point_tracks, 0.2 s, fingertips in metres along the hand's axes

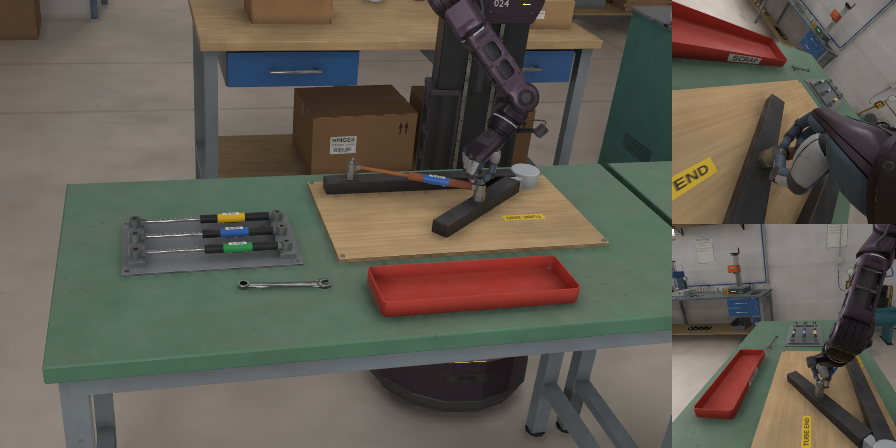R 309 -87 1809, -6 87 48, -82 23 -52, 3, tips 15 27 90, 16 48 91, 5 36 59, -8 34 53, -18 33 48. Base. Camera 843, 6 -87 -48
0: (486.9, 130.9, 1.751)
1: (482.4, 181.5, 1.815)
2: (474.6, 183.6, 1.802)
3 thumb: (0.015, 0.027, 0.090)
4 index: (0.016, 0.048, 0.091)
5 middle: (0.005, 0.036, 0.059)
6 ring: (-0.008, 0.034, 0.053)
7 little: (-0.018, 0.033, 0.048)
base: (0.000, 0.000, 0.000)

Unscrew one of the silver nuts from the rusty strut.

0: (486.6, 131.9, 1.750)
1: (479.7, 181.6, 1.817)
2: (477.4, 185.2, 1.801)
3 thumb: (0.016, 0.035, 0.087)
4 index: (0.017, 0.041, 0.088)
5 middle: (0.005, 0.036, 0.056)
6 ring: (-0.008, 0.034, 0.051)
7 little: (-0.017, 0.033, 0.047)
